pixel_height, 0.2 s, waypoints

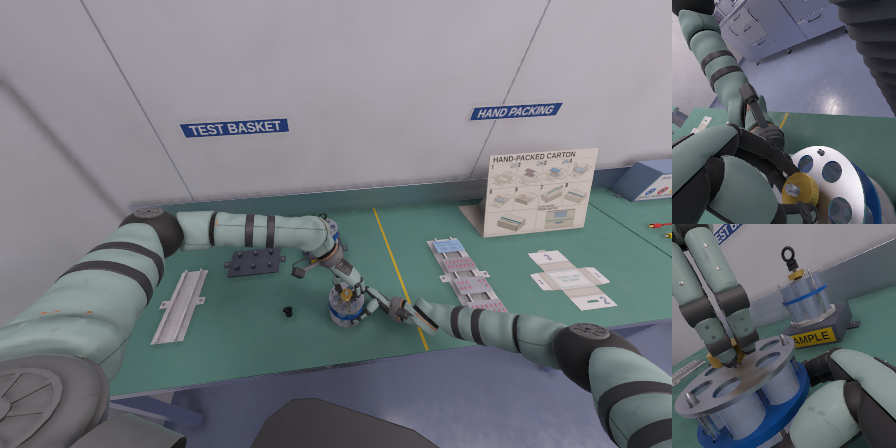R 30 608 303, -91 34 -23, -25 0 97, 72, tips 12 -2 105, 18 88 105, 3 78 106. L 22 536 305, -1 100 0, -93 -1 37, 22, tips 16 -20 104, 21 -56 105, 6 -54 105. Base. Camera 640, -1 69 73, 100 2 0

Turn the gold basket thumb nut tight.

R349305032500500500485t501518501i501495502m500493500 L347291106499551499485t501471489i497518493m499509496 B500500500
